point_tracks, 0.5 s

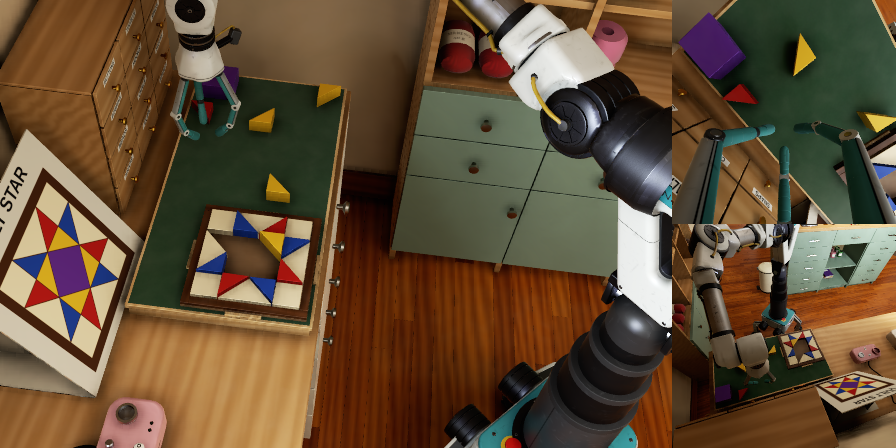R -241 -178 1482, -6 62 78, 29 76 -58, 33, tips 0 -23 199, 21 12 200, -20 12 199. Base. Camera 1165, 6 -61 -79
0: (200.0, 77.7, 1.388)
1: (202.1, 117.0, 1.498)
2: (207.6, 136.9, 1.467)
3: (0.000, -0.023, 0.199)
4: (0.021, 0.012, 0.200)
5: (-0.020, 0.012, 0.199)
base: (0.000, 0.000, 0.000)

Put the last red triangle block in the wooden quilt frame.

0: (197.9, 43.9, 1.453)
1: (201.8, 83.4, 1.563)
2: (203.3, 102.3, 1.531)
4: (0.020, 0.012, 0.199)
